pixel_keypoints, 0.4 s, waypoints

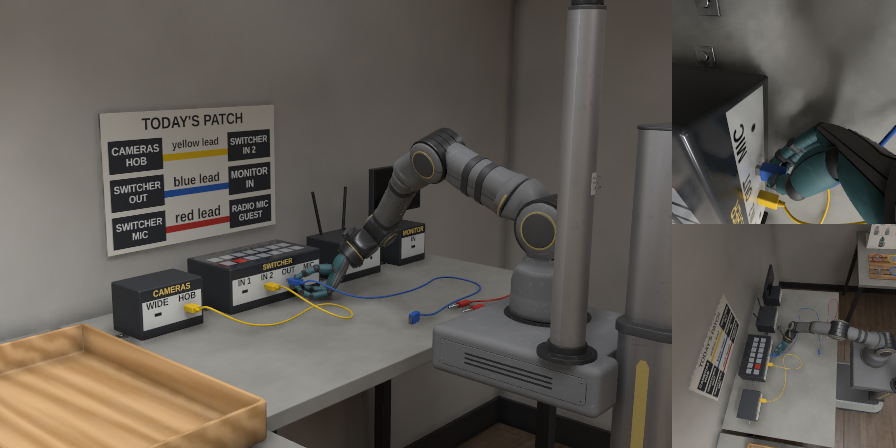R -82 129 1784, -99 7 -12, 6 100 8, 6, tips 12 29 104, 21 46 106, 6 49 105. Base. Camera 522, 0 -98 -20

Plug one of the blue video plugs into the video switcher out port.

R511576503459575503459589503t506523490i496486494m499491496
